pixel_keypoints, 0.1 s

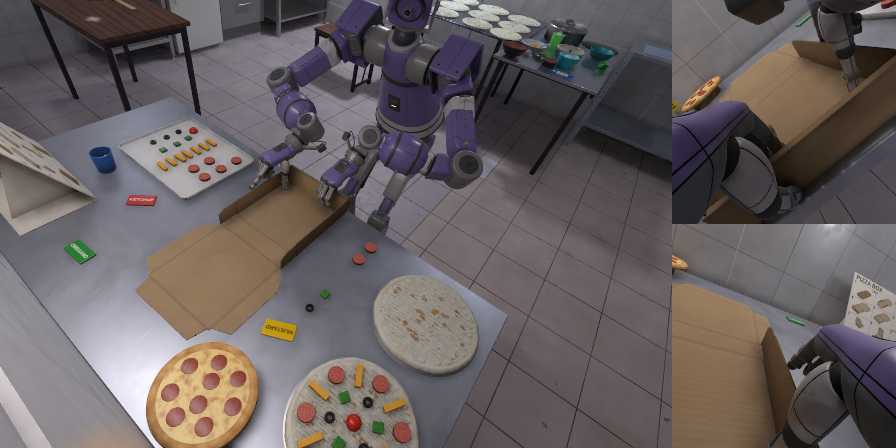R -205 -115 1071, -30 87 39, -75 4 -66, 70, tips 14 -12 123, 15 104 124, 6 44 74, -10 40 66. L -27 -81 1092, -22 74 64, 68 -35 64, 19, tips 16 -31 123, 21 -65 125, 4 -64 125, -12 -62 122. Base. Camera 759, 12 -68 -72

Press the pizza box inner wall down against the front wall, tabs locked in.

R443392509446448510418446505t503498500i500502500m500500500r500500500 L503411511494459497488461505t502478493i500515495m500504499r500501500 B500500500
